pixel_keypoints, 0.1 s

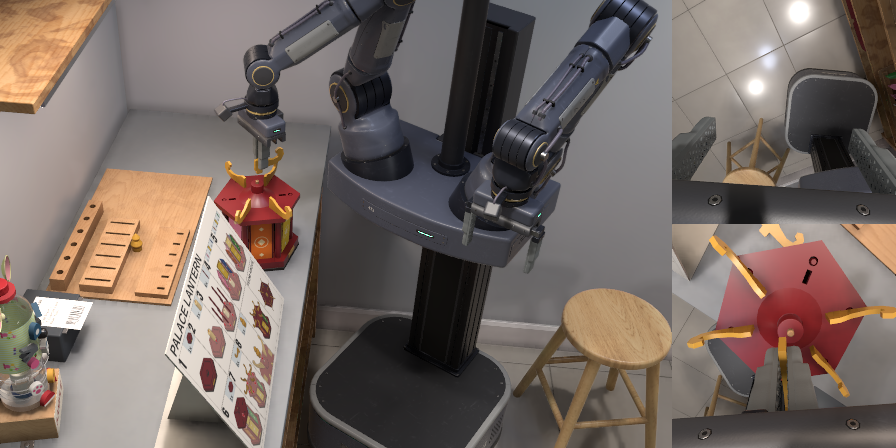R -158 -132 1852, -6 79 62, -60 -52 61, 5. L 286 48 1551, -5 78 62, -82 -39 43, 110. Base. Camera 1292, 5 -78 -62

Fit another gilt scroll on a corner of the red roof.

R434332504435409504432401503 L671458500
